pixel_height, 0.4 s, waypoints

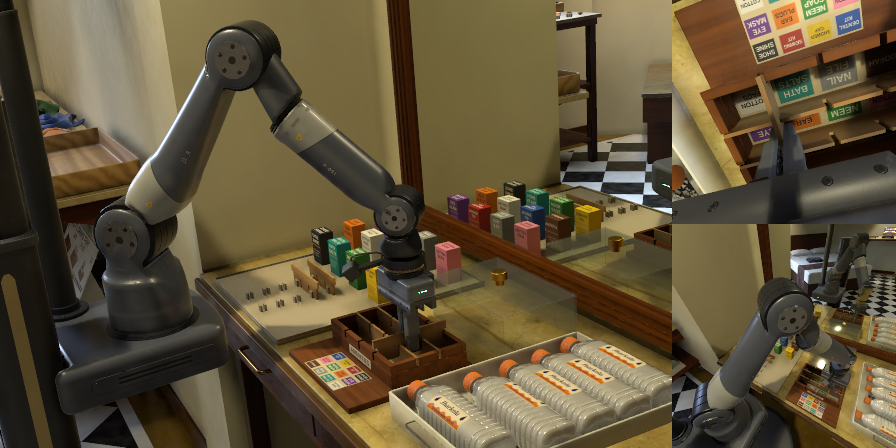R 54 649 1349, 0 100 0, -41 0 91, 3. Base. Camera 700, -3 31 95, 99 10 0

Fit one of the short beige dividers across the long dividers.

R410344046500502499497 B500500500
